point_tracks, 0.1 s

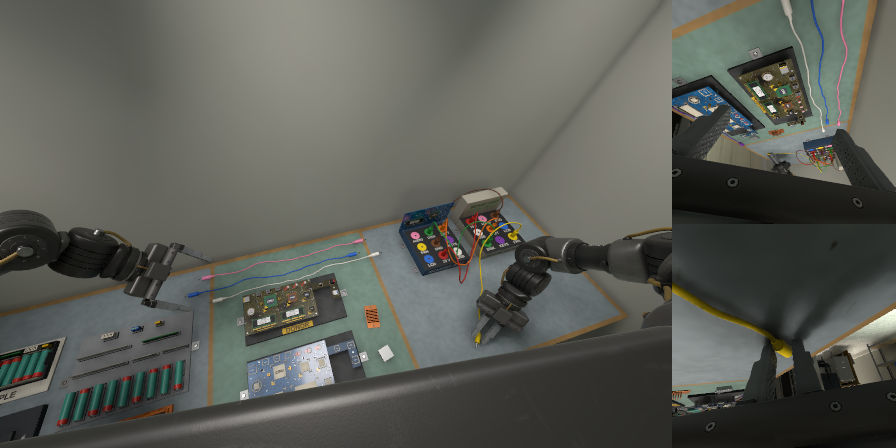R 409 318 700, -43 86 28, 77 51 -39, 18. L -341 141 598, 57 43 70, 21 -90 38, 110. Base. Head -9 53. Camera 766, 0 -60 -80
0: (505.5, 302.5, 0.667)
1: (472.5, 330.3, 0.708)
2: (485.9, 339.6, 0.693)
10: (138.4, 266.3, 0.513)
11: (205.2, 255.8, 0.622)
12: (182.3, 309.1, 0.573)
base: (0.000, 0.000, 0.000)
head: (-0.148, 0.921)

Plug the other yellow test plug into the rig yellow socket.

0: (505.5, 302.5, 0.667)
1: (475.7, 332.5, 0.705)
2: (482.7, 337.4, 0.697)
10: (138.5, 266.2, 0.513)
11: (205.3, 255.8, 0.622)
12: (182.3, 309.0, 0.573)
